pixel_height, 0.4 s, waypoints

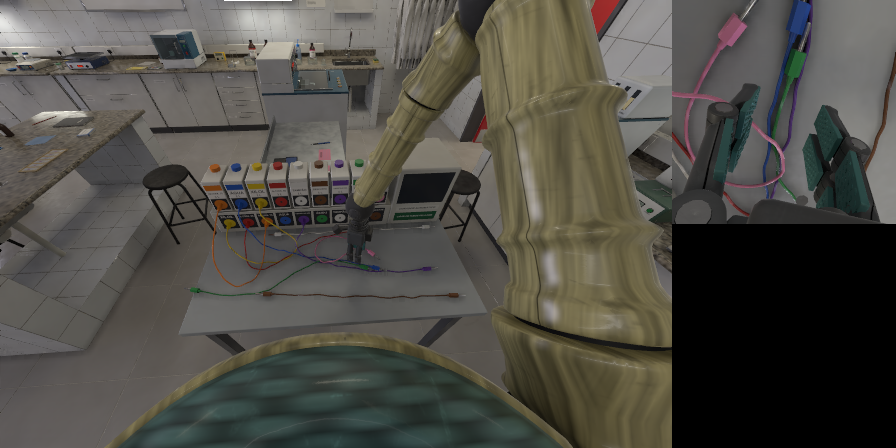R 76 683 484, 2 100 -1, -31 0 -95, 52. Camera 777, 0 74 67, 100 0 0

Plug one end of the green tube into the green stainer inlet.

R357254072501501501500
